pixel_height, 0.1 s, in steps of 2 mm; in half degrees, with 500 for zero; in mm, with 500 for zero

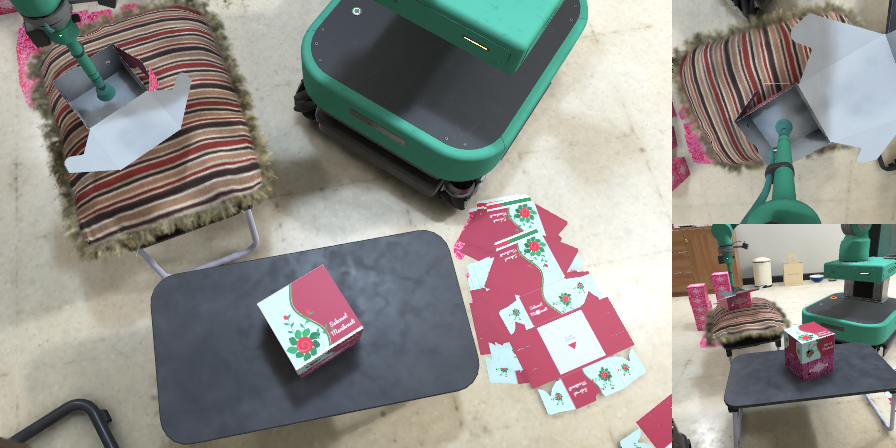R -396 876 558, 1 100 0, 30 0 -95, 40. Camera 1285, 1 94 34, 100 -1 0

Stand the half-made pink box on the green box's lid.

R112101189500500501500
